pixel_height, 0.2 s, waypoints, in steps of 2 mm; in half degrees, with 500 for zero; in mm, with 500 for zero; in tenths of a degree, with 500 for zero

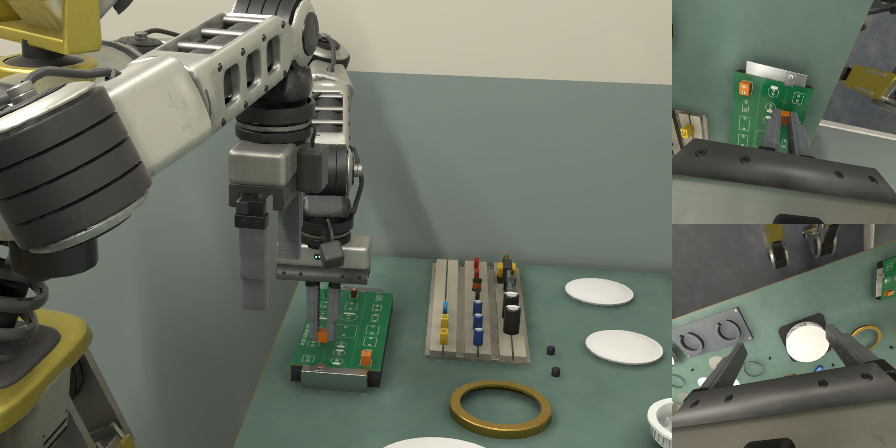R -48 341 849, 0 100 0, 20 0 98, 110. L -5 557 1184, 0 100 0, -99 0 12, 11. Base. Camera 1411, 1 33 94, 100 -2 0

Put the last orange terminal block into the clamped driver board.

R272267535 L317332427500500500489 B500500500
